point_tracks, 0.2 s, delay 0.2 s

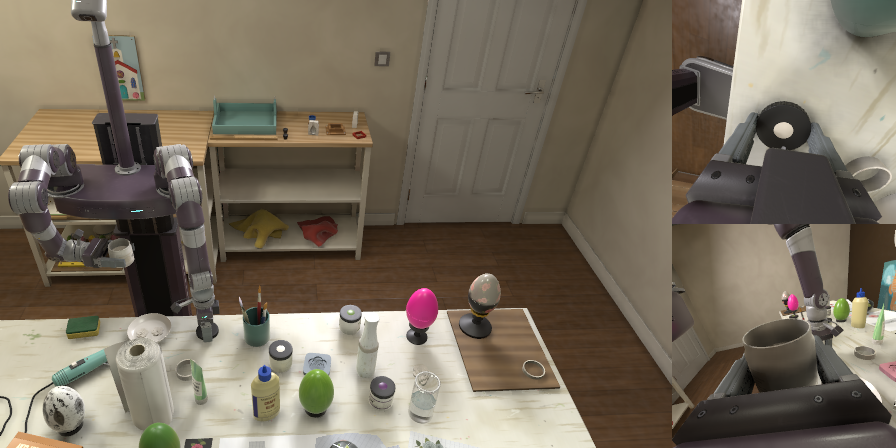R -688 101 1806, 100 8 0, -4 59 -81, 73. L -428 350 1834, -5 80 59, 22 59 -78, 72. Base. Camera 1407, 5 -80 -59
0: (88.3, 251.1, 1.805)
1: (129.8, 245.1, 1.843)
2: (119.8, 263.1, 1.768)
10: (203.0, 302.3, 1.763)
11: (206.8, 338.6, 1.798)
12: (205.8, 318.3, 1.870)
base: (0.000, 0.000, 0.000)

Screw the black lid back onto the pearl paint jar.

0: (88.2, 251.1, 1.805)
1: (129.2, 246.0, 1.839)
2: (120.3, 262.1, 1.772)
10: (202.3, 299.1, 1.757)
11: (206.1, 334.6, 1.795)
12: (205.3, 316.7, 1.859)
